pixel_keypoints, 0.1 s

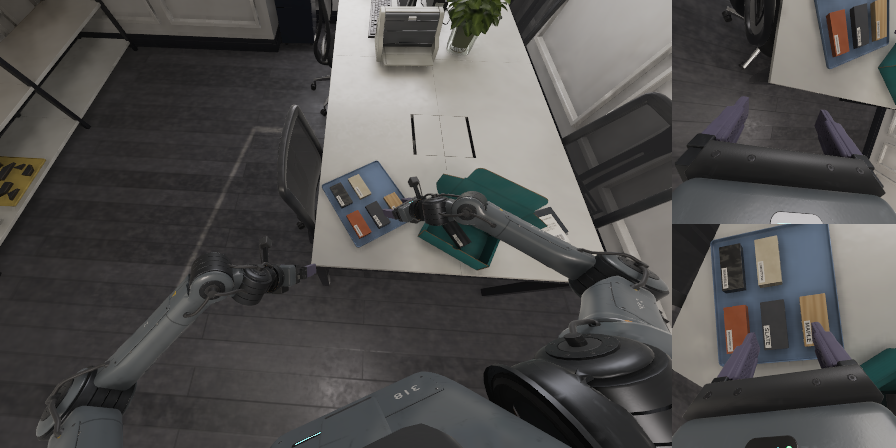R 217 -60 814, -29 -12 95, 86 -47 21, 74. L -118 136 679, 31 3 95, 95 -6 -31, 94. Base. Camera 855, 0 -37 -93

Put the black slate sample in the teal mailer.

R566476525538482524558465521 L438577500478565500444565500 B500500500
